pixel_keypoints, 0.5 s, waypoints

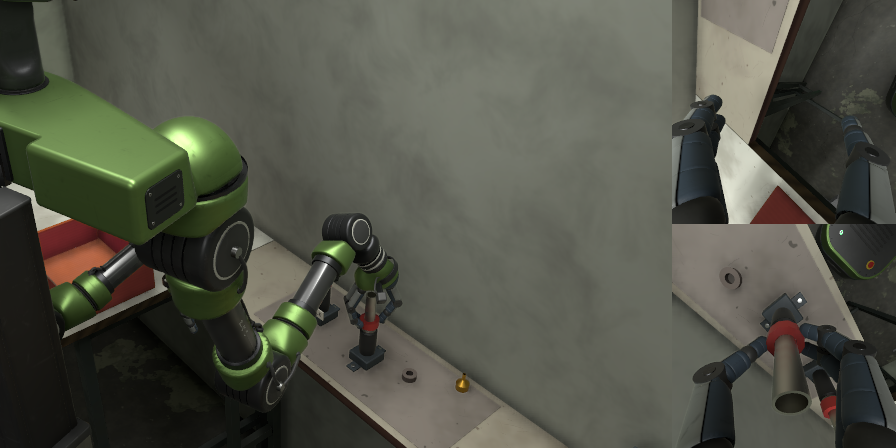R 73 197 1633, -8 83 56, -98 4 -19, 32, tips 0 -25 145, 12 25 147, -12 25 146. L -289 169 1752, 34 49 80, -41 85 -35, 126, tips 0 75 145, 12 -74 147, -12 -74 147. Base. Camera 2027, 4 -83 -55

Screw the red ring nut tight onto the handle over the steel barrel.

R539573498541645492526633508t500516495i500485496m500485495 L346575500 B500500500
